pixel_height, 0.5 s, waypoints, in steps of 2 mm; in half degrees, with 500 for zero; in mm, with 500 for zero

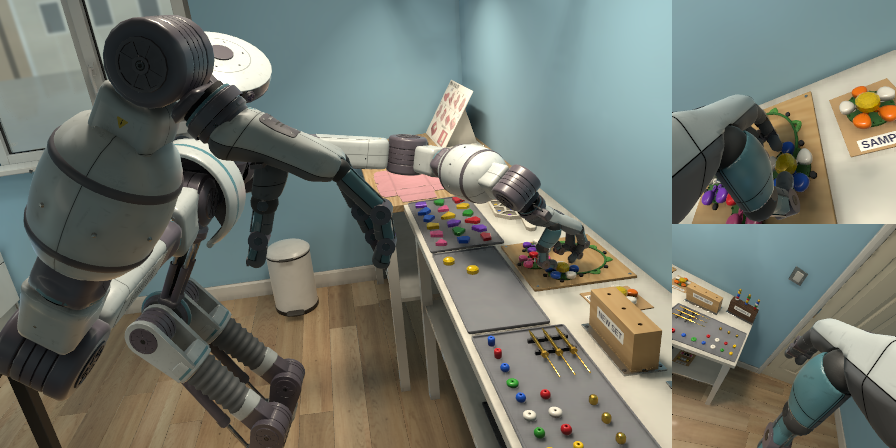R -55 246 543, 0 100 0, 99 0 -15, 119, tips 21 -14 152, 30 130 154, 6 130 155. L 473 663 1193, -1 100 -1, -94 -1 -34, 20, tips 24 -30 133, 25 -86 135, 8 -54 93. Camera 1546, -5 37 93, 99 13 0

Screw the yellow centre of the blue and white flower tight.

R316249650500500500500t500500500i500500500m500500500 L559265441503373500501t500500500i500500500m500500499
